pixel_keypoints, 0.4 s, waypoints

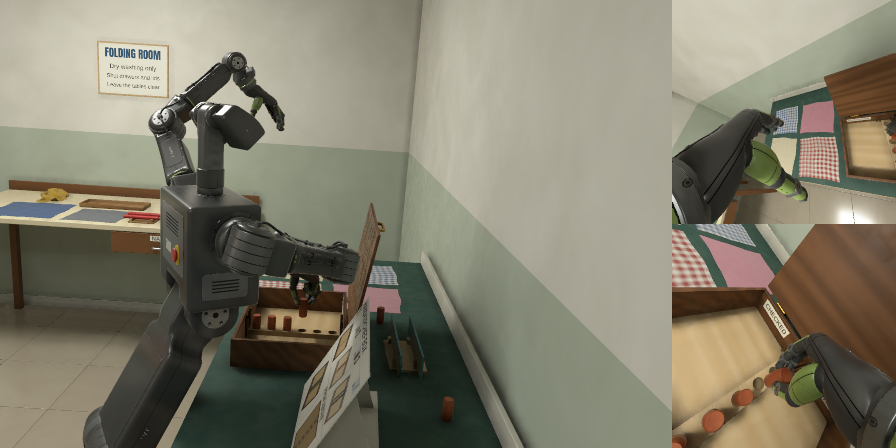R -102 239 1805, -6 97 23, 87 -6 48, 17, tips 15 30 124, 23 62 125, 6 64 125, -10 43 56, -22 41 51. L -233 -319 1910, -6 97 23, -88 5 -48, 96, tips 15 12 123, 21 -106 124, 4 -106 125, -13 -107 122, -28 -104 102. Base. Camera 777, 6 -97 -23

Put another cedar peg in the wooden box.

R468574505463630507470628503t502523492i499490497m500489496r500500500l501499501 L430298500412353500445355500 B500500500
